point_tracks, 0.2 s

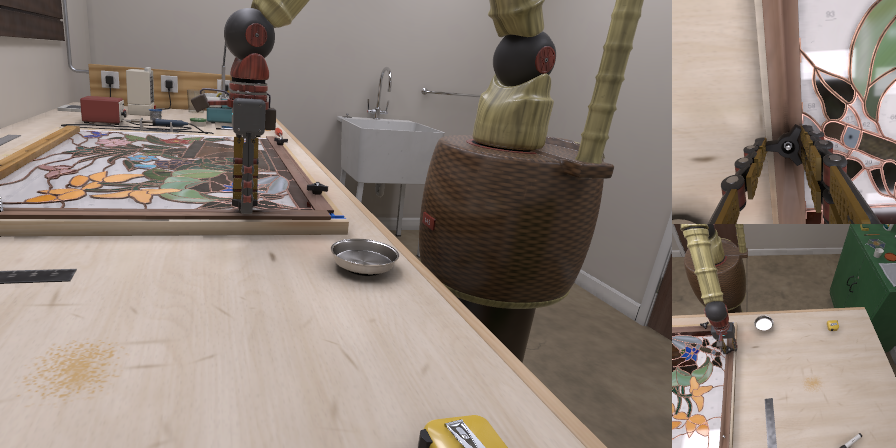R -164 -47 863, -8 94 32, -23 -33 92, 40. Camera 1209, 9 -94 -32
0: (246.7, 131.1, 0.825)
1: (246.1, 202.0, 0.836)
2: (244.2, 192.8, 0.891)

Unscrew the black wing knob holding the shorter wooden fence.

0: (246.7, 131.0, 0.825)
1: (246.5, 203.8, 0.825)
2: (244.0, 191.1, 0.901)
